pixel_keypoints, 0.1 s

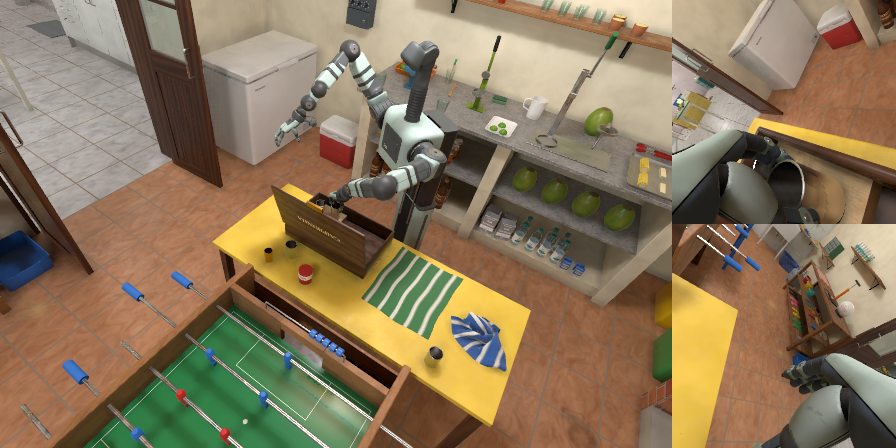R -219 -375 1699, -8 70 71, -92 21 -31, 81, tips 13 -10 103, 18 89 104, 3 90 105, -11 90 102. L 4 -82 1744, -8 70 71, 53 63 -57, 42, tips 12 -10 104, 20 -64 105, 6 -66 106, -8 -36 47. Base. Camera 1281, 8 -70 -71

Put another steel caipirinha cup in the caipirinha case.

R451342500462375500441379500 L502445502502479504497469499t502475495i498511498m500512497r500500500 B500500500
